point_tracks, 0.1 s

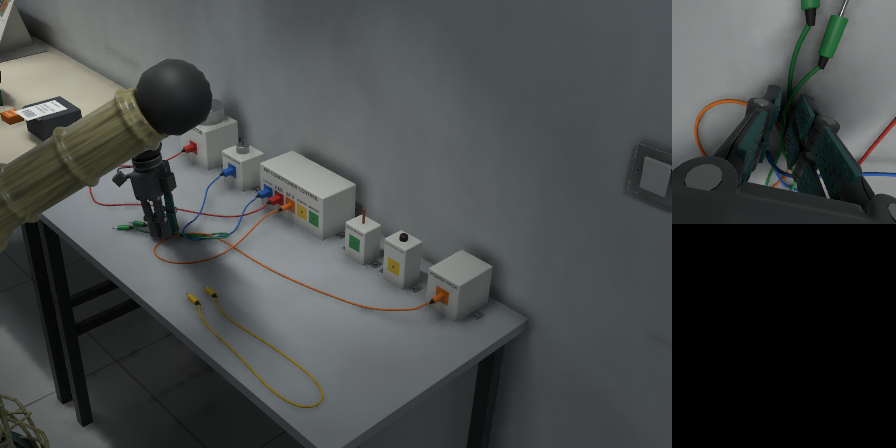R -382 6 1840, 12 87 48, 34 -49 81, 17. Base. Camera 1005, 2 -85 -53
0: (150.6, 177.0, 1.783)
1: (158.3, 229.8, 1.825)
2: (166.8, 221.6, 1.855)
base: (0.000, 0.000, 0.000)

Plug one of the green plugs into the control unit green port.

0: (150.8, 178.1, 1.783)
1: (158.6, 230.9, 1.826)
2: (167.1, 222.7, 1.856)
